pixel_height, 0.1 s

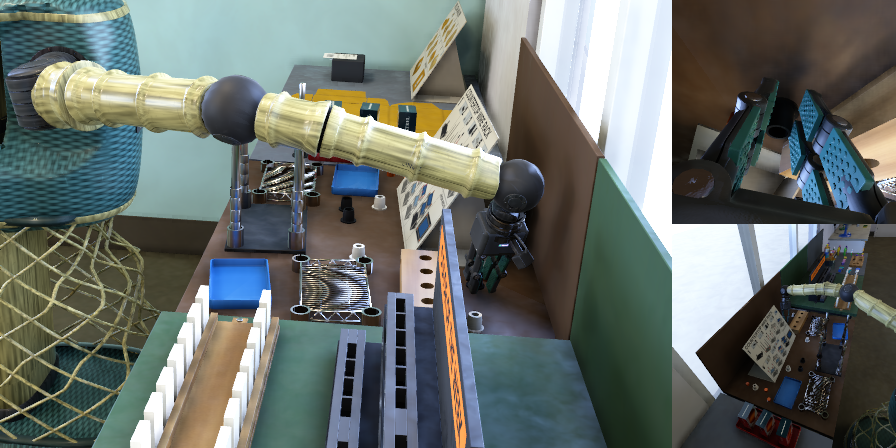R 295 709 1523, -10 91 41, -97 0 -23, 23. Base. Camera 753, 2 38 93, 100 -5 0

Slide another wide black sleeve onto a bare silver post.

R475254085500500500492 B500500500
